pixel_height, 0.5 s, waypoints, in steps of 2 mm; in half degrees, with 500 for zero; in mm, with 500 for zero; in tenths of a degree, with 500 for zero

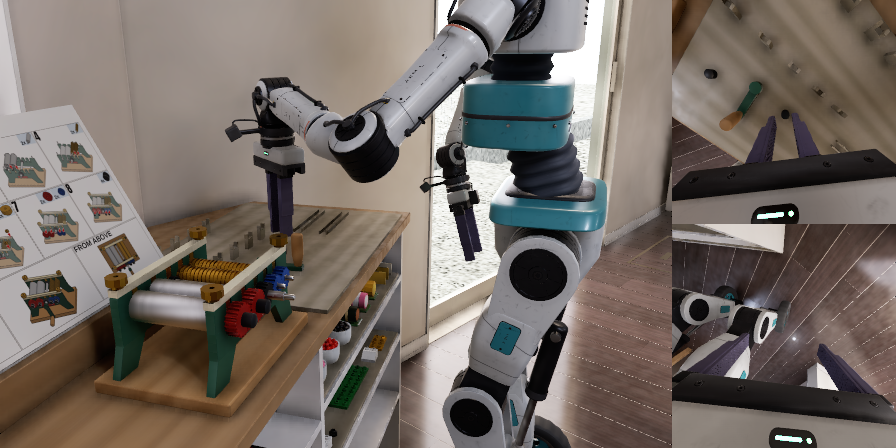R 350 559 1531, 22 94 -25, 34 16 92, 128. L -114 368 1162, 0 100 0, -52 0 85, 30. Base. Camera 1175, -1 30 95, 100 2 0

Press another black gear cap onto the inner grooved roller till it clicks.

R473251308 L281245385501500500500 B500500500
